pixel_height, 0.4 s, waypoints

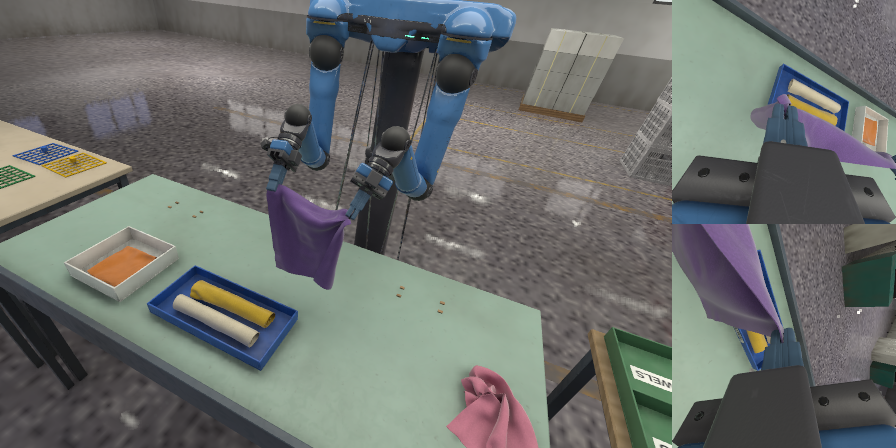R -139 456 793, -24 66 -71, -35 -74 -57, 2. L 76 458 690, -47 68 -57, -89 -37 28, 3. Base. Camera 824, 5 58 81, 100 -8 0

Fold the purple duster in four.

R273187367502499500498 L352213365516477517499 B500500500
